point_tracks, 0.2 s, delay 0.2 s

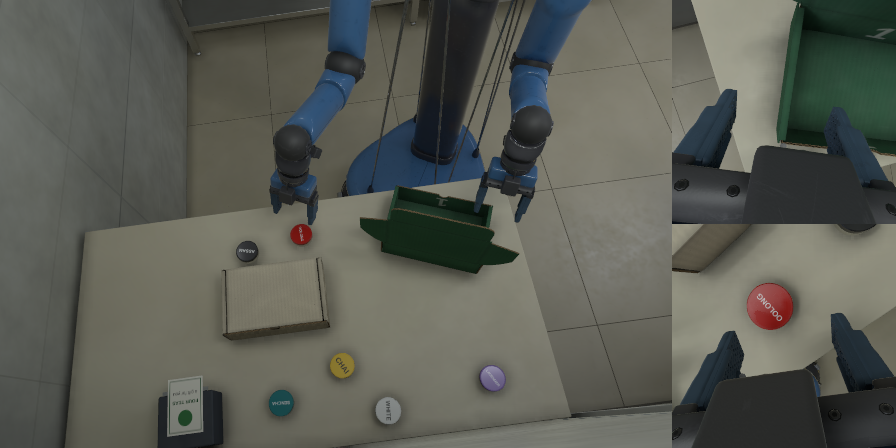R -100 -28 1179, -5 62 78, -93 -31 19, 80. L 368 -32 1104, -7 73 68, -95 -25 17, 80. Base. Camera 1159, -7 -39 -92
0: (292.5, 176.7, 1.085)
1: (312.7, 217.5, 1.169)
2: (274.8, 205.0, 1.188)
10: (513.7, 166.3, 1.022)
11: (474.8, 203.6, 1.113)
12: (519.4, 214.5, 1.096)
base: (0.000, 0.000, 0.000)

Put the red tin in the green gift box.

0: (296.6, 184.8, 1.079)
1: (318.5, 223.1, 1.166)
2: (279.9, 211.9, 1.184)
